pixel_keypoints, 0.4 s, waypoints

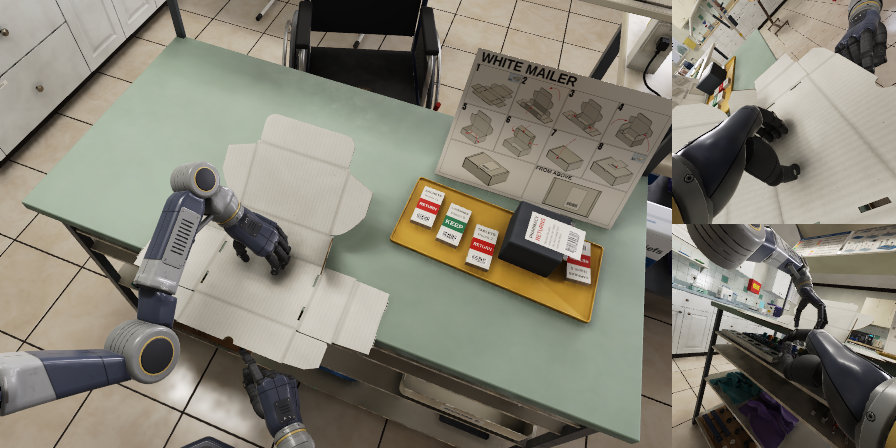R -169 312 942, -54 -12 83, -4 -99 -17, 0, tips 33 78 95, 29 110 121, 5 40 64, -10 37 59, -22 38 55. L -159 82 991, -4 54 84, -93 -32 16, 52, tips 15 -13 124, 21 -80 125, 4 -81 125, -12 -81 122, -28 -83 109. Base. Camera 1753, 4 -54 -84

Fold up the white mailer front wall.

R440737483416709487415695487t500500500i500501500m500500500r500500500l500500500 L418516508411552506439567507t499498501i500499500m500500500r500500500 B500500500
